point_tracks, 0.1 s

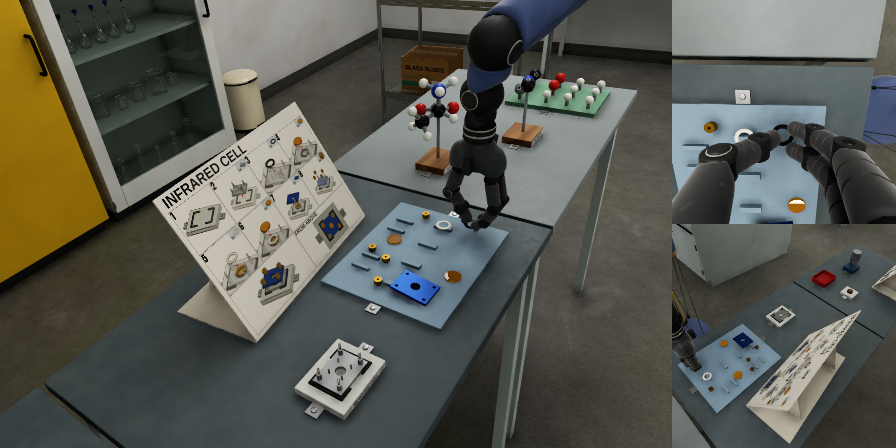R 284 -16 1101, 9 82 57, 78 29 -55, 7, tips 0 -16 177, 15 14 178, -15 13 178. Camera 684, -10 -82 -57
0: (476.0, 163.9, 1.033)
1: (466.6, 213.2, 1.108)
2: (478.5, 216.9, 1.094)
3: (0.000, -0.016, 0.177)
4: (0.015, 0.014, 0.178)
5: (-0.015, 0.013, 0.178)

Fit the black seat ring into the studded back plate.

0: (475.6, 158.7, 1.027)
1: (468.2, 209.2, 1.100)
2: (477.2, 211.9, 1.089)
3: (0.000, -0.010, 0.175)
4: (0.015, 0.010, 0.177)
5: (-0.015, 0.010, 0.177)
